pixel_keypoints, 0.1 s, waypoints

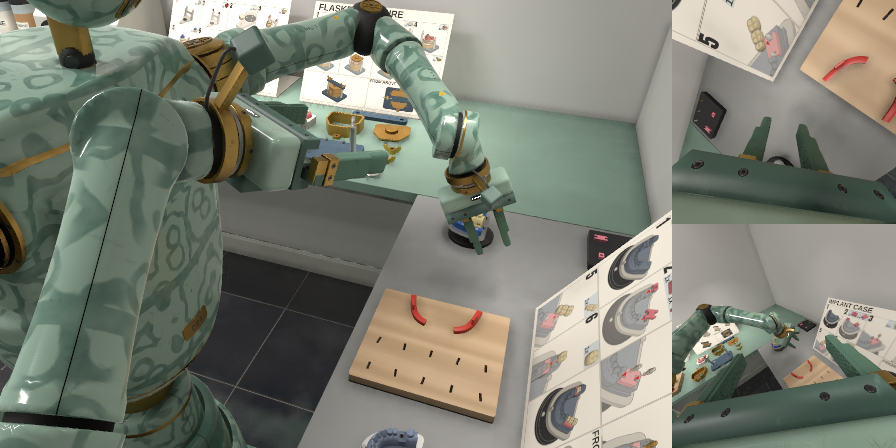R -3 -88 551, 70 -13 70, 66 49 -57, 110. L 263 30 930, 40 79 46, -92 32 23, 36. Base. Camera 1533, 0 -82 -58

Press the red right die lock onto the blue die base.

R397373500456333500541410500 L649468444635572440663552474 B500500500
